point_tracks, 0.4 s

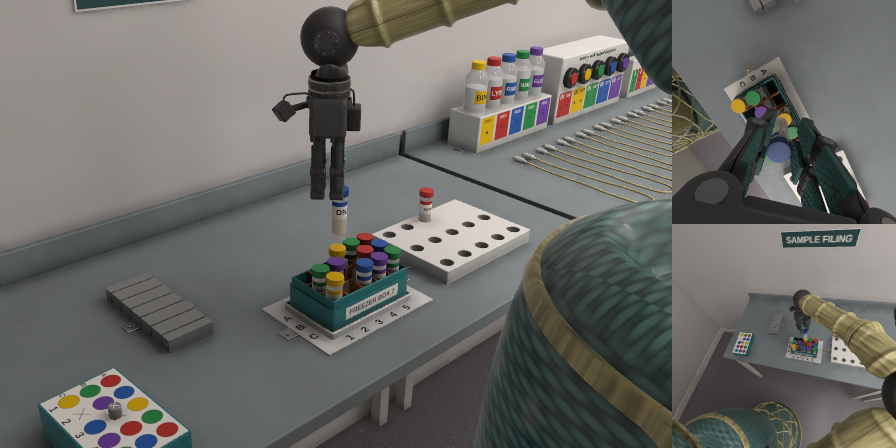R -13 -64 1154, -2 90 44, 3 -43 90, 27. Base. Camera 669, 3 -90 -44
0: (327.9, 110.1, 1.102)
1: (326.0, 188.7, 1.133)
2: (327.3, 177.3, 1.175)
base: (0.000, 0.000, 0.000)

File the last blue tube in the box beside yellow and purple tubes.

0: (310.7, 119.1, 1.090)
1: (308.8, 197.4, 1.124)
2: (310.6, 186.9, 1.162)
